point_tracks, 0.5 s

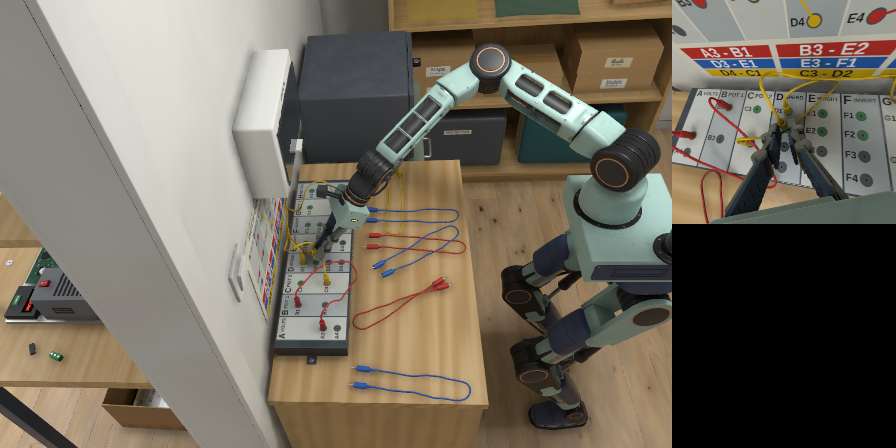R -40 63 1474, -47 69 55, -28 -71 65, 13. Base. Camera 2005, -10 -65 -75
0: (341.5, 214.9, 1.408)
1: (321.1, 251.9, 1.463)
2: (317.8, 242.7, 1.485)
base: (0.000, 0.000, 0.000)

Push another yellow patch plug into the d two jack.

0: (342.3, 219.0, 1.420)
1: (321.5, 253.8, 1.480)
2: (319.5, 248.1, 1.493)
